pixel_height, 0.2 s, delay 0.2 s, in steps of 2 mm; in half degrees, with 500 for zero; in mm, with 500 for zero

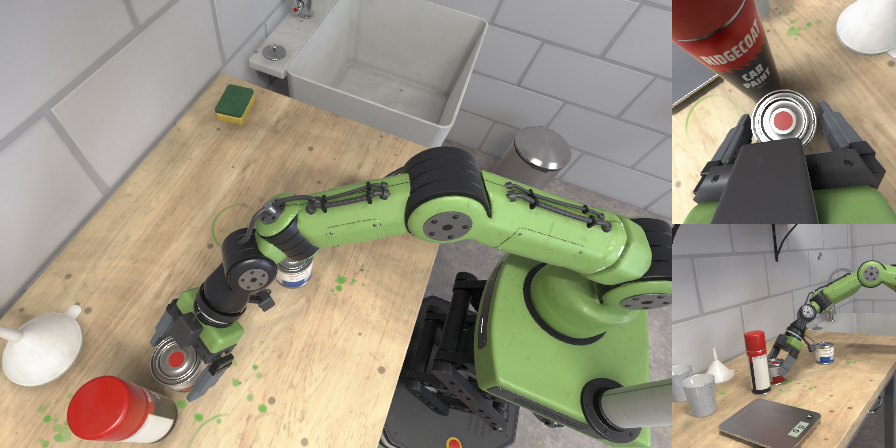R -185 631 113, -50 74 -45, -67 0 74, 94. Camera 1578, 7 86 51, 100 -8 0

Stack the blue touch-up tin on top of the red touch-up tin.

R189341498
